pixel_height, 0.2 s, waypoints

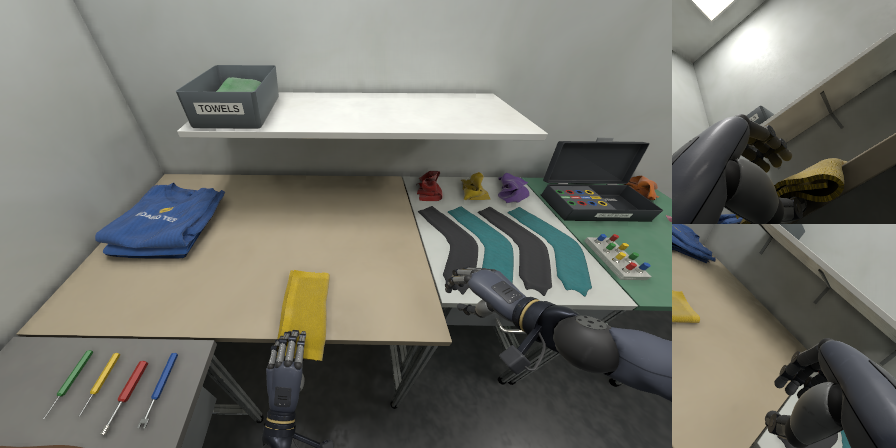R 266 504 306, -17 91 38, -38 -42 82, 26, tips 15 26 125, 21 67 125, 4 67 125, -13 68 121, -28 70 109. L -86 645 265, 9 27 96, -3 96 -27, 40, tips 15 -17 125, 21 -72 125, 4 -72 125, -12 -73 121, -28 -69 109. Base. Head 0 43. Camera 665, 0 68 73, 100 0 0

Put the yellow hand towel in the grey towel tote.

R456296161499500500501t500500500i499501500r500500500l500500500 L300343017500500500492t500495500i500504500m500505500r500504500l500505500 B500500500 E501500
